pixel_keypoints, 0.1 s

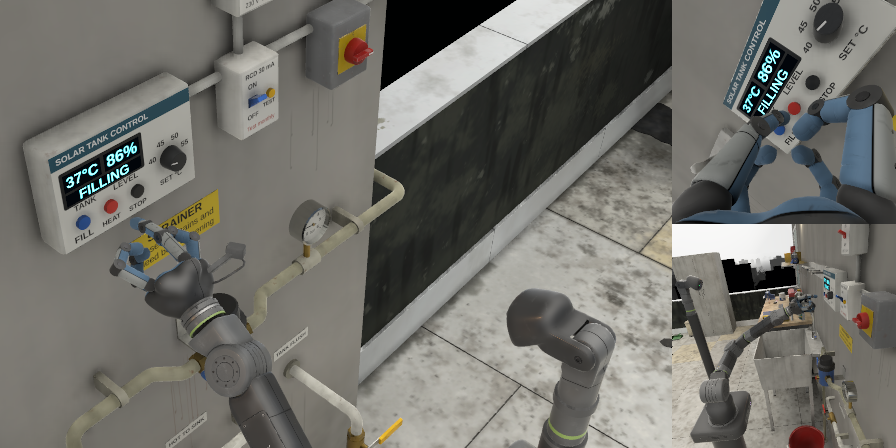R -284 5 1415, -60 -77 24, -50 59 64, 8, tips 0 -1 147, 23 0 108, 0 23 108, -23 0 108. Camera 2304, 3 -76 -65

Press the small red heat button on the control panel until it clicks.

R363615490319509491313524489t500501500i500500500m500500500r500500501
